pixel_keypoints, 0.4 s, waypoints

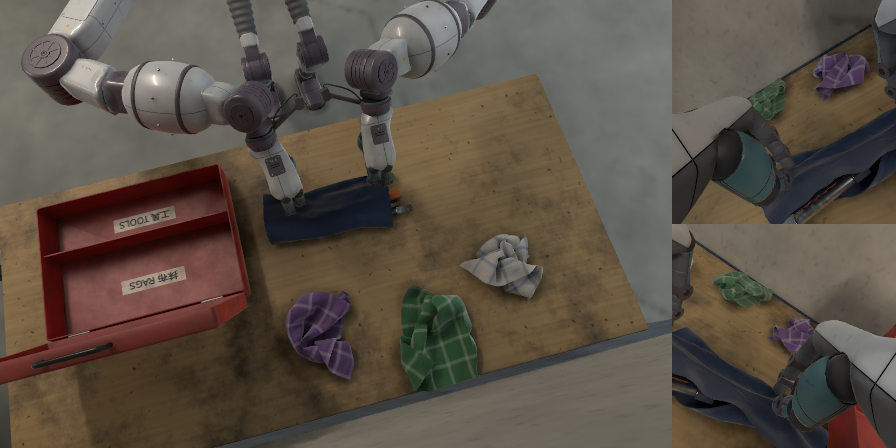R -97 -64 1167, 9 33 94, 30 89 -35, 0, tips 23 50 152, 30 69 155, 6 63 151. L 85 -121 1176, 1 36 93, -29 -89 35, 0, tips 22 -54 150, 30 -71 154, 5 -64 152. Base. Camera 2020, -4 -29 -96

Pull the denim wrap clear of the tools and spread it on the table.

R451442475459467478462478478t502527488i499479491m500496498 L544399475539430478541442478t503478490i500519492m501505497
